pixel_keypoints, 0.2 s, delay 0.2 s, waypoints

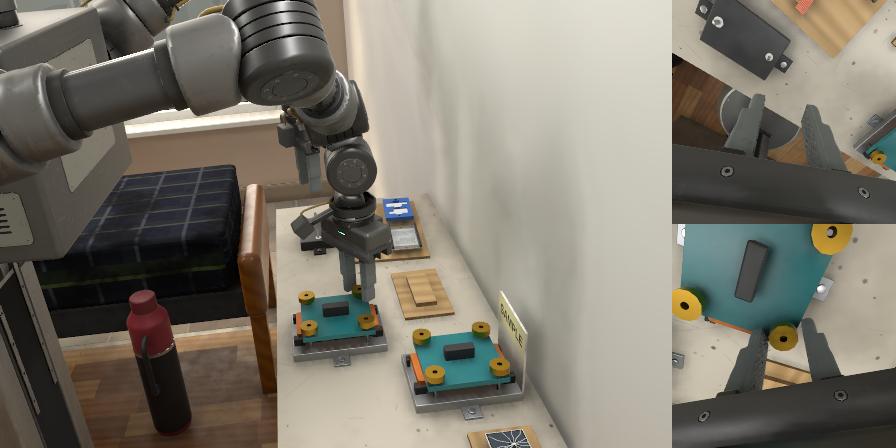R 36 101 1004, 8 89 44, -63 -30 71, 33. L -48 -78 1165, 8 89 44, 44 36 -82, 36. Camera 592, -8 -89 -44

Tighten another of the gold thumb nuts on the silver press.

R517492500526597512518590489 L466340500480442500467428500
